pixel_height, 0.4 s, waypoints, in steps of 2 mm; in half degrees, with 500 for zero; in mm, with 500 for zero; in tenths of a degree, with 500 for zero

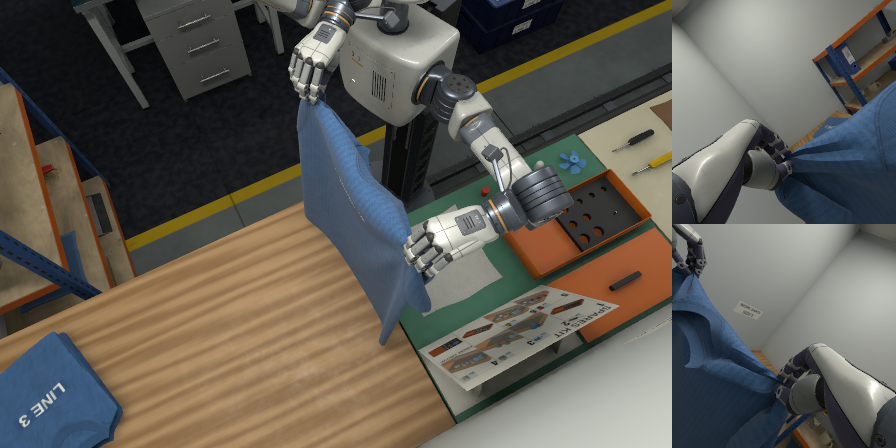R -75 790 659, -25 87 -43, -43 -50 -75, 0, tips 18 45 122, 21 60 126, 4 58 125, -13 52 121, -28 54 109. L 109 789 308, -47 87 -17, 82 50 29, 0, tips 18 -44 123, 22 -61 127, 3 -57 126, -12 -51 122, -28 -53 109. Base. Camera 2201, -4 91 42, 100 4 0

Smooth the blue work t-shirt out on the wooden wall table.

R314091711t501522488i499479491m501491496r500500500l500500500 L418250711500500500499t502475487i498522491m501508495r500500500l500500500 B500500500
